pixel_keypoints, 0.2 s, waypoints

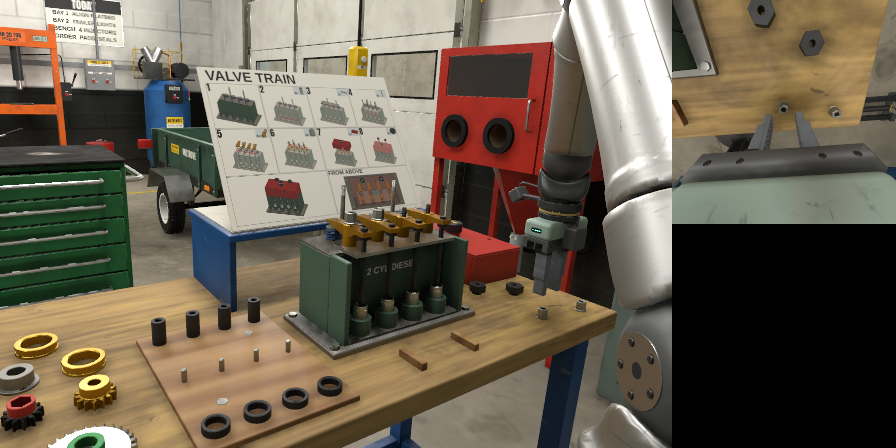R 367 106 866, -4 96 26, 83 -12 55, 32. Base. Camera 366, 4 -97 -26

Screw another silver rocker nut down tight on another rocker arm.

R718496501699600501716592502 B500500500
